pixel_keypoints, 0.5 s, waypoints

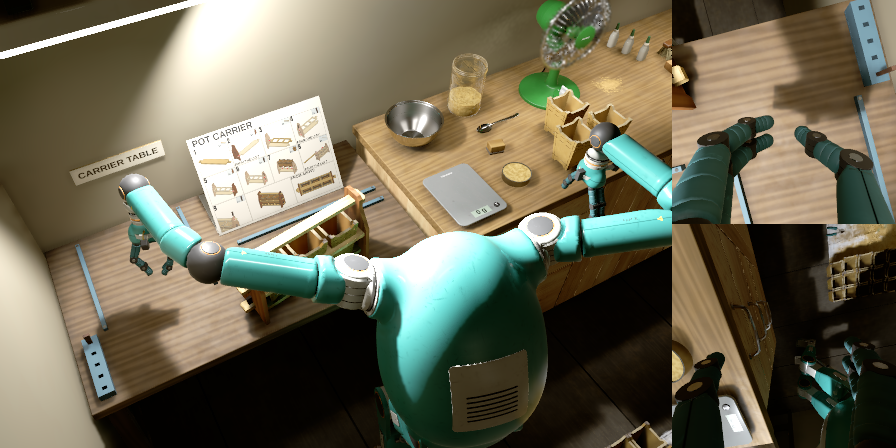R 675 -60 1743, 3 67 74, 33 70 -64, 126, tips 0 -76 146, 12 74 147, -12 74 147. L -465 116 1641, 8 86 51, -98 15 -9, 22, tips 0 20 145, 12 -19 146, -12 -19 146. Base. Camera 1443, -2 -66 -75

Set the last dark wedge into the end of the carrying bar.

Rt500500500i500500500m500499500 L314530525300593504316600495t500500500i500500500m500500500 B500500500
